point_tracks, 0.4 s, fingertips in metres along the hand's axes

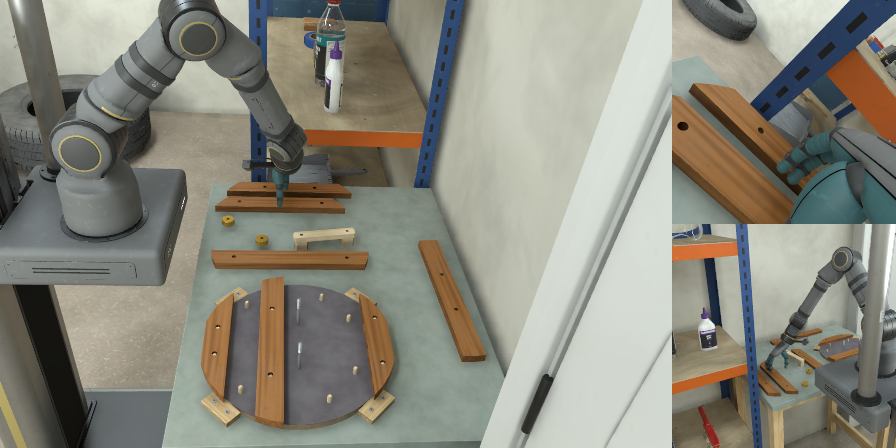R -125 -69 1313, -8 81 57, -2 -58 82, 56, tips 13 5 105, 18 74 105, 3 74 106. Base. Camera 759, 7 -81 -58
0: (281.2, 145.4, 1.244)
1: (279.0, 201.7, 1.281)
2: (280.8, 183.8, 1.344)
3 thumb: (0.013, 0.005, 0.105)
4 index: (0.018, 0.074, 0.105)
5 middle: (0.003, 0.074, 0.106)
base: (0.000, 0.000, 0.000)

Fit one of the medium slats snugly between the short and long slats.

0: (281.4, 147.5, 1.262)
1: (280.0, 202.9, 1.300)
2: (280.3, 185.0, 1.363)
5 middle: (0.003, 0.075, 0.106)
